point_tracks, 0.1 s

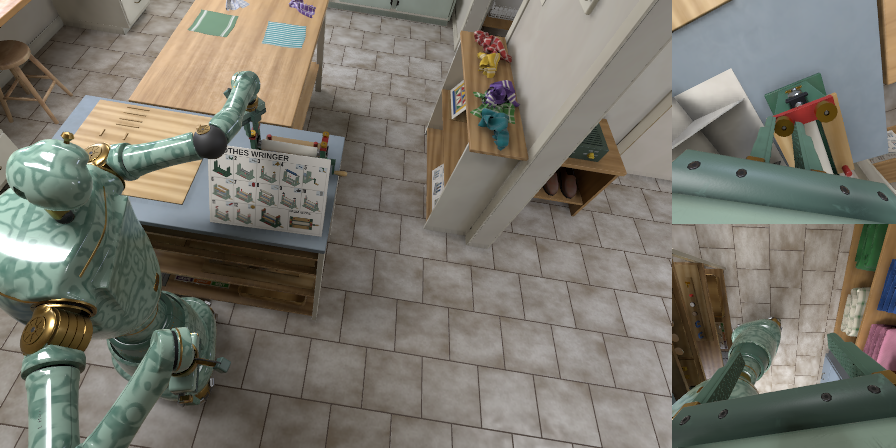R -324 347 873, -8 54 84, 12 84 -53, 110. L -311 -343 1396, -9 53 84, 67 -59 44, 24. Base. Camera 1219, 9 -54 -84
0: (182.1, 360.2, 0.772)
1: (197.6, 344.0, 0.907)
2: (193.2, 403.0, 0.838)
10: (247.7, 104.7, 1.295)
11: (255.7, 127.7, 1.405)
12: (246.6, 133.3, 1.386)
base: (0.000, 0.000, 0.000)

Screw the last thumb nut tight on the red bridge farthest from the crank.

0: (182.1, 360.0, 0.772)
1: (197.6, 343.9, 0.907)
2: (193.1, 402.8, 0.838)
10: (247.8, 104.5, 1.294)
11: (253.7, 129.7, 1.398)
12: (248.4, 130.8, 1.393)
